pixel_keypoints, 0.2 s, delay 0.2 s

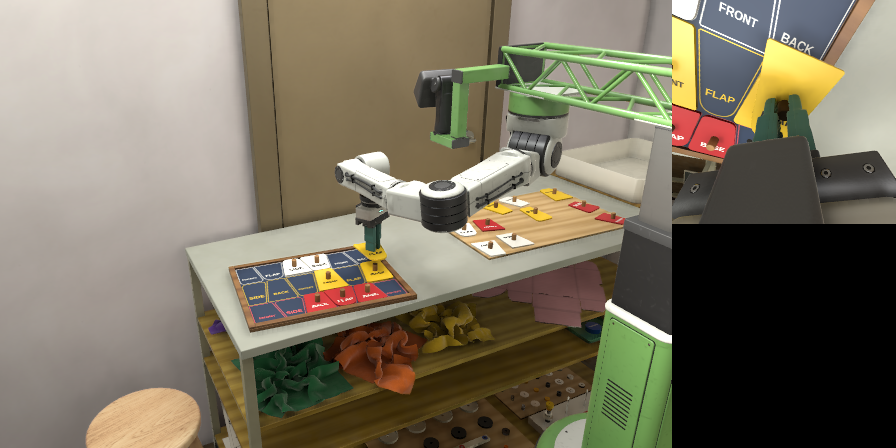R 102 58 1600, 3 92 40, 61 -34 72, 12. Base. Camera 762, -3 -92 -39

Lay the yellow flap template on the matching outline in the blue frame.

R515491477513554480518550475 B500500500
